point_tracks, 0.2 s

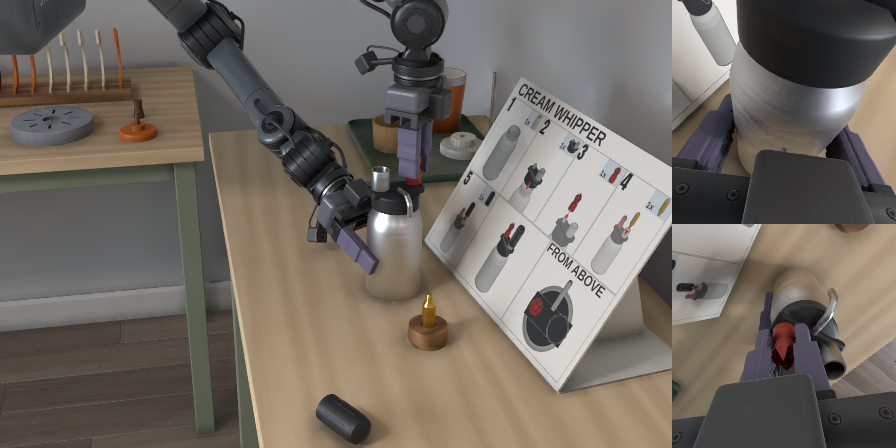R 109 -82 1283, 0 89 45, -50 39 -77, 20. L 82 42 1339, 59 67 -45, -76 29 -58, 78. Base. Camera 1549, 0 -89 -45
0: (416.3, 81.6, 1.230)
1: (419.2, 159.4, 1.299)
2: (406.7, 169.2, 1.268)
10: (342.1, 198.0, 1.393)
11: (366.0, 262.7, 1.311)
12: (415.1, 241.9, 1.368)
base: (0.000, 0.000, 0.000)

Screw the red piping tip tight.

0: (416.2, 82.4, 1.229)
1: (423.0, 162.3, 1.292)
2: (402.8, 167.3, 1.276)
10: (342.4, 197.7, 1.392)
11: (368.6, 261.8, 1.313)
12: (412.9, 243.1, 1.364)
